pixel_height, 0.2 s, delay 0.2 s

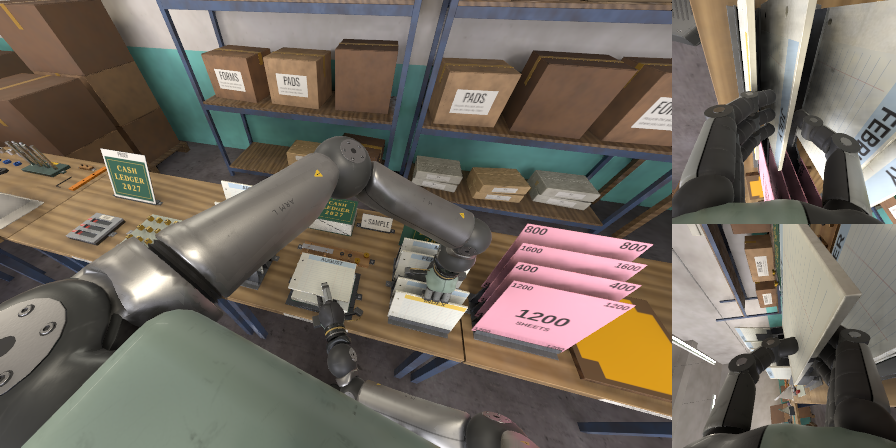R -40 699 345, -24 14 96, 3 99 -13, 0, tips 0 7 133, 23 25 147, 0 25 148, -23 25 147. L 297 647 313, 14 98 15, 21 -17 96, 20, tips 0 20 145, 23 -18 146, 0 -18 146, -23 -18 146. Base. Camera 820, 0 75 66, 100 0 0

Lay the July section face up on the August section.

R324285117500500500501t500509494i500490497m500489497r500490497 L431287168500500500499t500500500i500500500m500500500r500500500 B500500500
